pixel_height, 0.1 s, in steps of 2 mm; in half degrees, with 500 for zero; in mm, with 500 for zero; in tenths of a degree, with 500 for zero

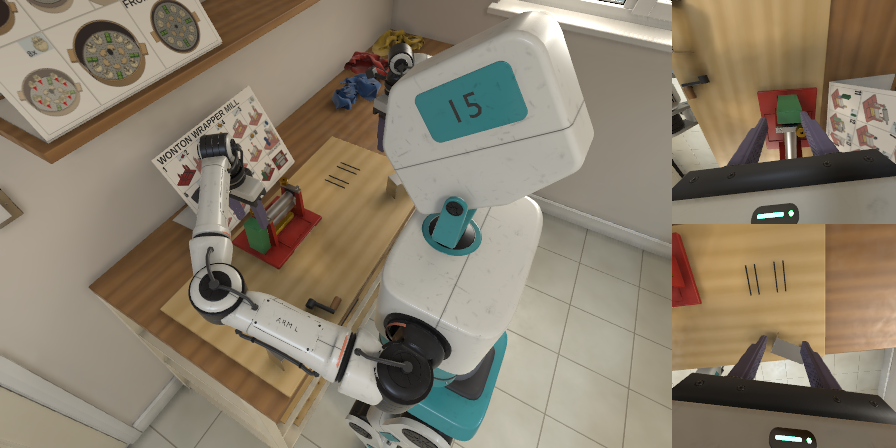R 164 723 932, 0 100 0, 72 0 70, 63. L -216 739 635, 8 99 14, -89 1 45, 61. Base. Camera 1773, 0 77 64, 100 0 0

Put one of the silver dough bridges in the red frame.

R388141525 L256231524495475499540 B500500500
